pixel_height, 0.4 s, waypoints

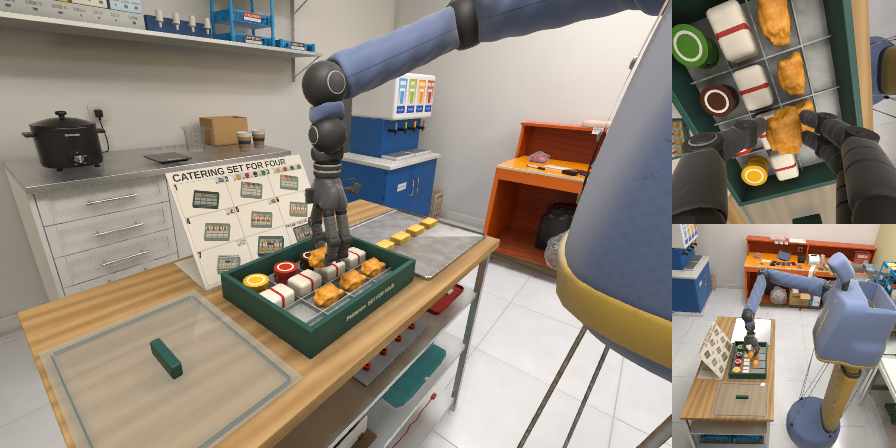R -11 353 714, 1 100 -2, 47 -2 -88, 41, tips 0 -33 176, 15 28 178, -15 33 178. Base. Camera 471, 1 37 93, 100 -3 0

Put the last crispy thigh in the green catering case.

R304276108500497500485t500509498i500493498m500492498
